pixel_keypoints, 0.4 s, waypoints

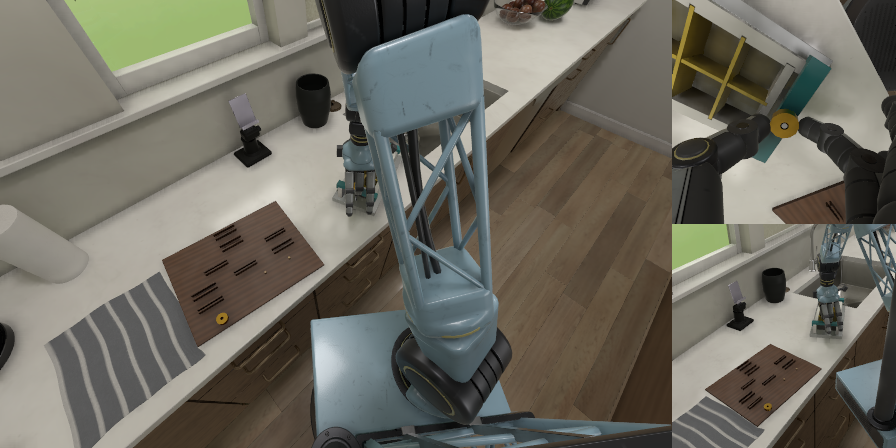R 66 -128 881, 0 55 83, 3 83 -55, 26, tips 0 -25 176, 30 102 173, 0 24 179, -30 112 167. Camera 1677, 0 -56 -83

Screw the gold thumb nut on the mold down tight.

R522396501515431501524448500t500498500i500498500m500503500r500499501
